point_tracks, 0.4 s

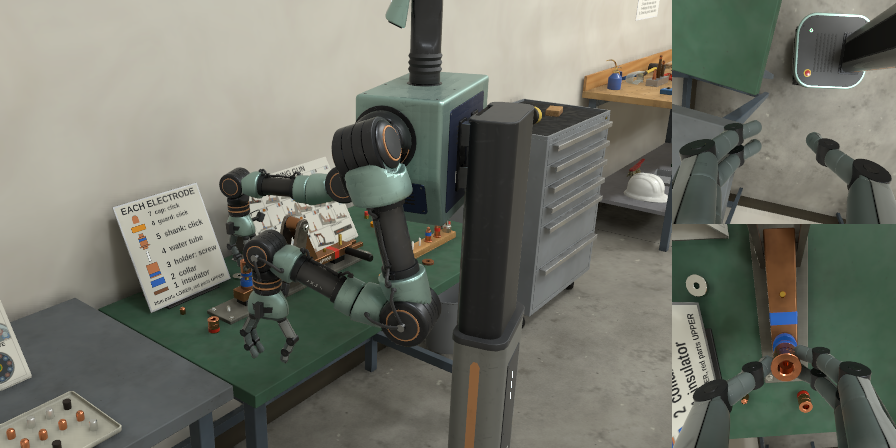R -254 109 1970, 5 93 36, 75 21 -62, 19, tips 0 -19 145, 12 19 147, -12 17 146. L -139 271 1503, 1 93 36, 89 15 -42, 48, tips 0 33 145, 12 -32 146, -12 -32 146. Base. Camera 940, -1 -93 -36
0: (239.4, 221.9, 1.926)
1: (238.8, 260.4, 1.982)
2: (248.4, 263.8, 1.957)
3: (0.000, -0.019, 0.145)
4: (0.012, 0.019, 0.147)
5: (-0.012, 0.017, 0.146)
10: (267.1, 300.5, 1.460)
11: (283.5, 354.8, 1.488)
12: (256.0, 347.4, 1.517)
13: (0.000, 0.033, 0.145)
14: (0.012, -0.032, 0.146)
15: (-0.012, -0.032, 0.146)
base: (0.000, 0.000, 0.000)

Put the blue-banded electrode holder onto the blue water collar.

0: (239.7, 222.5, 1.927)
1: (240.9, 261.6, 1.978)
2: (246.9, 263.8, 1.963)
3: (0.000, 0.001, 0.136)
4: (0.012, 0.000, 0.139)
5: (-0.012, 0.002, 0.141)
10: (267.4, 300.3, 1.460)
11: (283.8, 354.7, 1.488)
12: (256.3, 347.3, 1.517)
